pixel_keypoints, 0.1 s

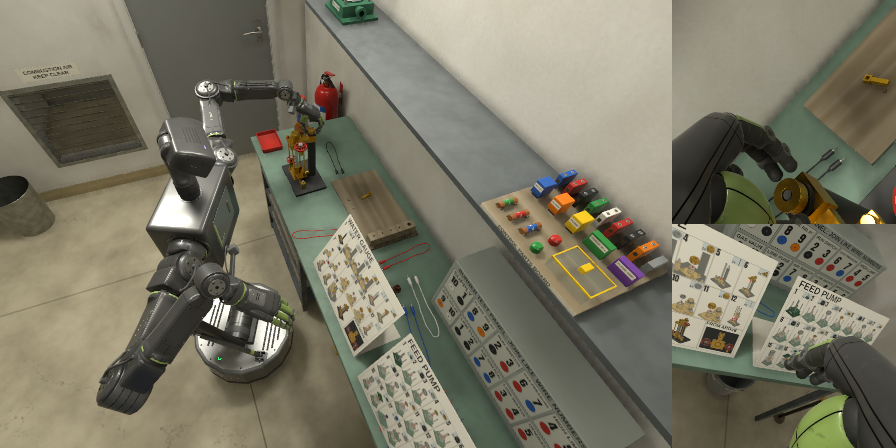R -180 240 948, -5 60 80, 100 7 0, 96, tips 15 -12 123, 21 106 124, 4 106 125, -13 107 122, -28 104 102. L -109 -417 1569, -5 60 80, -99 9 -13, 36, tips 15 -21 124, 24 -72 125, 6 -72 125, -10 -40 66, -21 -39 60. Base. Camera 2114, 4 -60 -80

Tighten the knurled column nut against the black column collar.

R428601500t500500500 L475325500471360501480359499t500496500i500505500m500504500r500500499l500500500 B500500500
